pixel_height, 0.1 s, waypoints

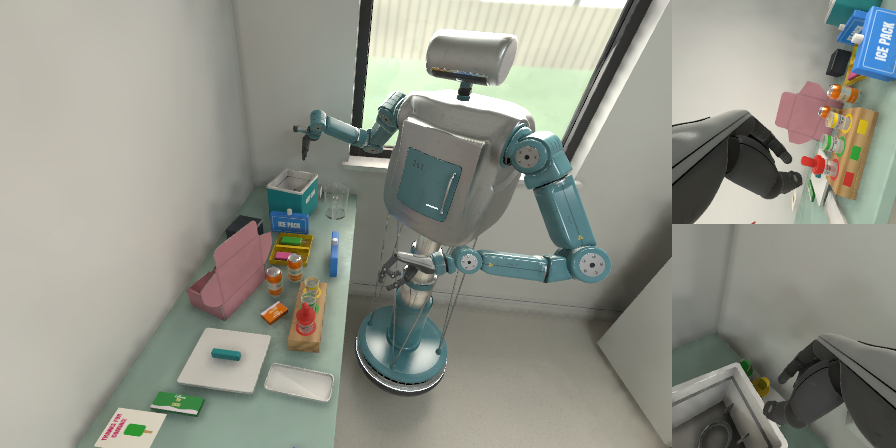R -127 570 1374, -21 98 -6, -13 3 99, 16, tips 15 25 124, 15 69 125, 6 43 74. L 170 629 624, -63 71 -30, 75 48 -45, 6, tips 15 -32 124, 16 -62 125, 6 -44 74. Base. Camera 837, 2 57 82, 100 -4 0

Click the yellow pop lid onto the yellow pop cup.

R305152261502517499499t500500500i500500500m500500500 L385282207499500499501t500500500i500500500m500501500 B500500500
